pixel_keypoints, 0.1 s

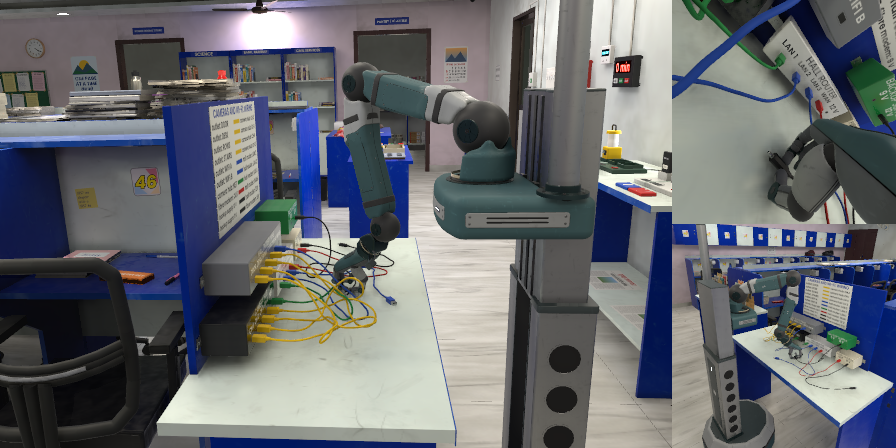R 40 187 1508, 12 90 43, -88 -10 46, 2, tips 18 34 106, 18 58 107, 7 43 69. Base. Camera 546, -3 -97 -24

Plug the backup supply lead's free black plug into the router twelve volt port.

R514539514515603499512601499t500502499i500499500m500500500
